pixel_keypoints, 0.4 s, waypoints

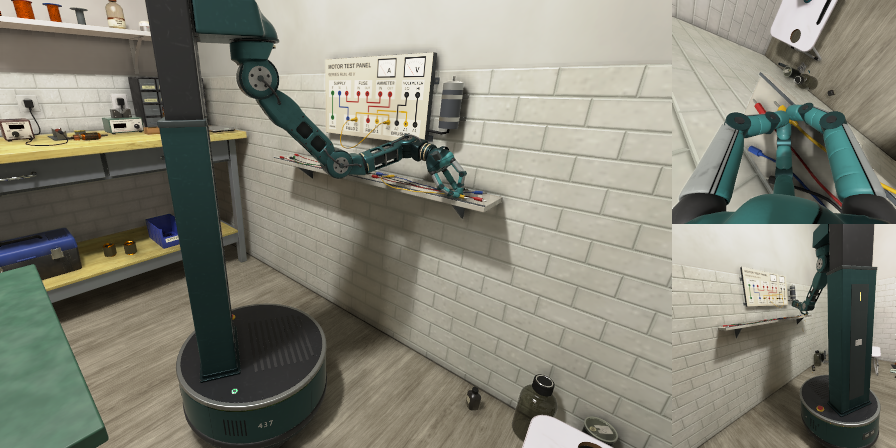R 393 -102 1096, 48 86 -20, -51 45 73, 0, tips 0 -2 147, 10 6 152, -9 5 151. Base. Camera 1133, 1 -93 -37

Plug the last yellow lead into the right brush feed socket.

R603407509627448506620455513t500487505i501501499m498501499
